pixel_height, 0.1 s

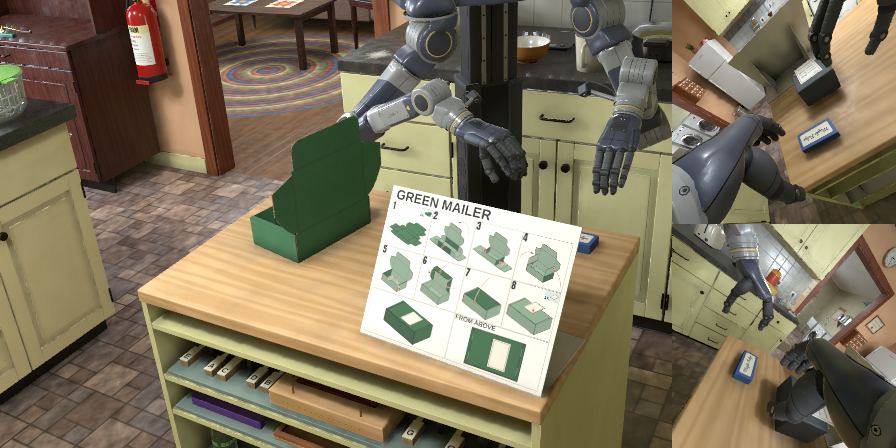R 298 738 1583, 29 91 -29, 65 -40 -64, 58, tips 15 10 124, 21 83 126, 4 83 125, -13 84 121, -27 86 109. L 501 762 1557, -6 99 -11, 54 12 83, 83, tips 15 3 124, 21 -96 125, 4 -95 125, -13 -96 122, -28 -97 106. Base. Camera 885, -4 46 89, 100 9 0

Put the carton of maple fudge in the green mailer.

R506173147500500500501t500500500i500501500m500500500r500500500 L587189117507504497501t500500500i500500500m500500500r500500500l500501500 B500500500
